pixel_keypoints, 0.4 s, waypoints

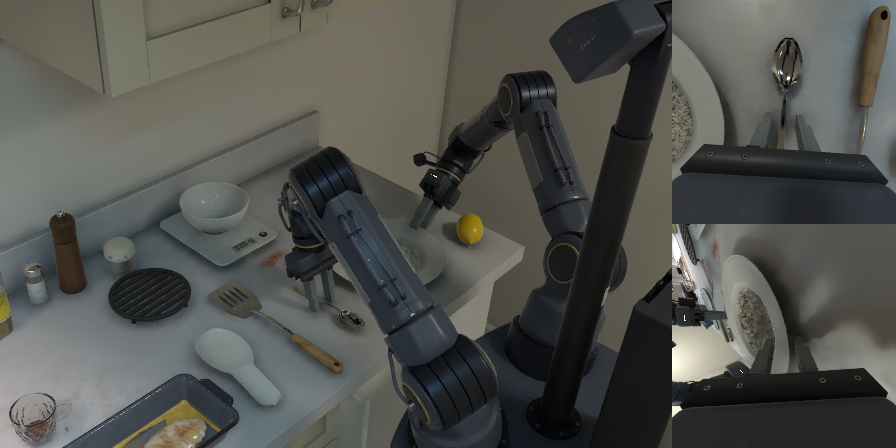R 184 5 1827, -51 86 -10, 40 34 85, 30. L -28 151 1621, 14 90 40, -69 39 -62, 32. Camera 1054, 4 -83 -56

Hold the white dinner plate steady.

R607434500578497502584507499 L477533500477622500495605500
